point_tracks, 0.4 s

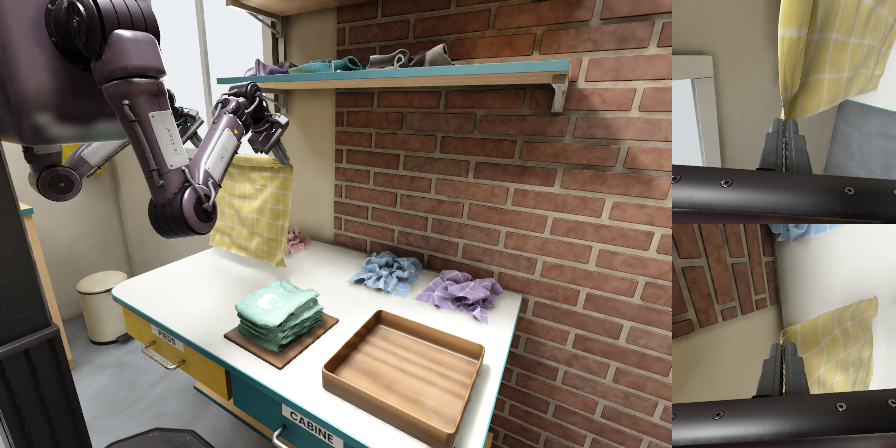R -149 -187 983, 33 58 75, -44 80 -42, 2. L -454 -257 1174, 34 57 75, -44 80 -41, 2. Base. Camera 530, 1 -95 -32
0: (262.8, 125.4, 0.893)
1: (285.2, 155.5, 0.987)
2: (281.3, 161.0, 0.978)
10: (179.6, 120.6, 1.084)
11: (201.3, 150.7, 1.169)
12: (205.1, 146.1, 1.178)
base: (0.000, 0.000, 0.000)

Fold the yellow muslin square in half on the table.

0: (263.7, 137.6, 0.900)
1: (285.0, 167.9, 0.992)
2: (281.4, 172.7, 0.983)
10: (181.3, 130.9, 1.095)
11: (201.9, 160.8, 1.177)
12: (205.6, 156.9, 1.186)
